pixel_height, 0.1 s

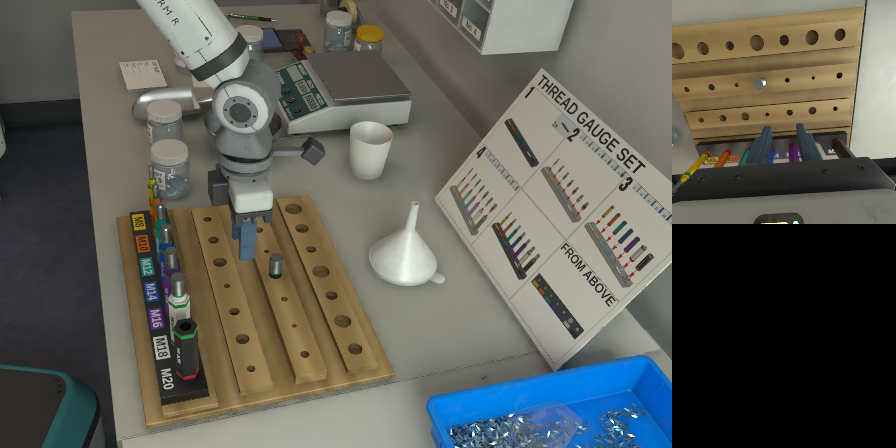R -62 639 727, 0 100 0, 31 0 -95, 34. Base. Camera 782, 7 63 77, 99 -10 0

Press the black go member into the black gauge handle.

R262241116500500499500 B500500500
